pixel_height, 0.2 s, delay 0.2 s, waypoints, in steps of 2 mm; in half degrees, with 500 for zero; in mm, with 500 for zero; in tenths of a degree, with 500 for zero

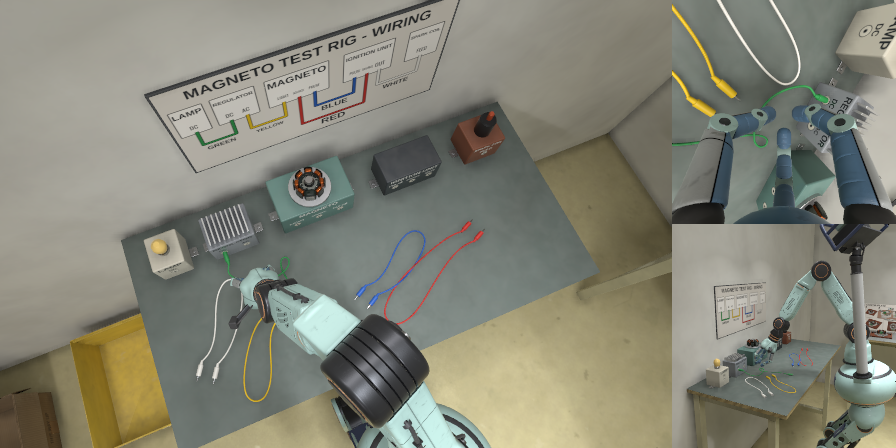R -193 1094 217, -37 88 30, -27 -42 87, 23, tips 0 -19 146, 17 9 147, -17 10 147. Base. Camera 2003, 1 95 32, 100 -1 0

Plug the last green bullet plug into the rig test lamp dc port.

R257286455490467491499t500500500i500499500m500500500 B499500500
